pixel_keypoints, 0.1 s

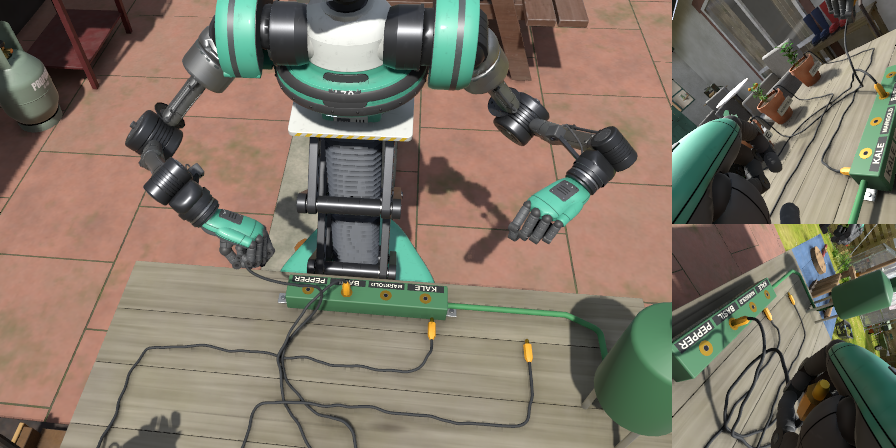R -152 84 1034, 11 88 46, 99 -10 -5, 0, tips 17 43 107, 19 51 108, 7 45 63, -10 43 56, -22 42 51. L 340 28 1041, -29 77 56, 76 -17 63, 18, tips 17 -24 106, 17 -70 108, 6 -43 74, -10 -40 66, -21 -39 60. Base. Camera 1035, -4 -63 -78

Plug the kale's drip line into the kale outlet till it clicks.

R379497505387578516397576515t504517488i504483487m500500500r500500500l500500500 L716443500689519502676525499t500500500i500500500m500499499r500499500l500500499 B500500500
